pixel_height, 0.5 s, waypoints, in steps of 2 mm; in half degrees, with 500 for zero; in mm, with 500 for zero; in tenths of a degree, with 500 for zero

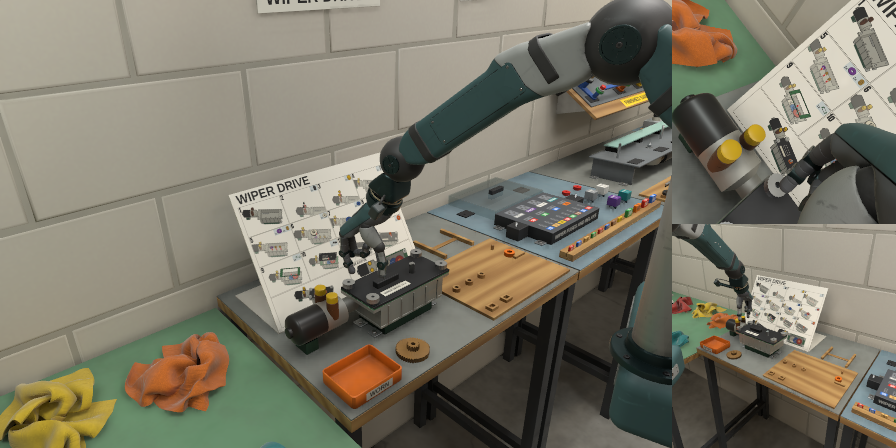R 37 475 829, 16 98 -13, -76 21 61, 37, tips 15 12 124, 15 84 126, 6 44 75. Base. Camera 1472, -2 41 91, 100 4 0

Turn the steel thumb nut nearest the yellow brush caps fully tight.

R352281482500498500489t501504499i501494499m500500499 B500500500
